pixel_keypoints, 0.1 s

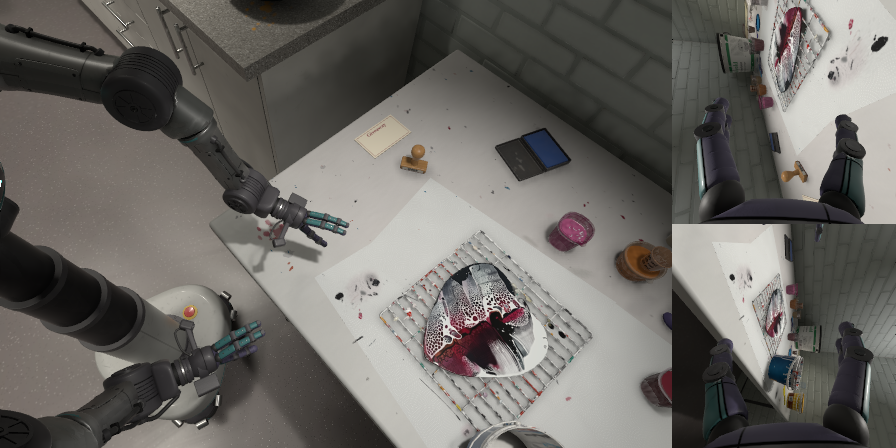R -126 179 614, 85 -28 44, 24 -54 -81, 83, tips 0 -50 96, 8 49 97, -8 49 97. L -7 21 725, 87 46 20, -37 31 88, 83, tips 0 50 96, 8 -49 97, -8 -49 97. Camera 793, 2 -45 -89

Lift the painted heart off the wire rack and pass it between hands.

R335719508414677500414647494i500500500m500500500 L436470500
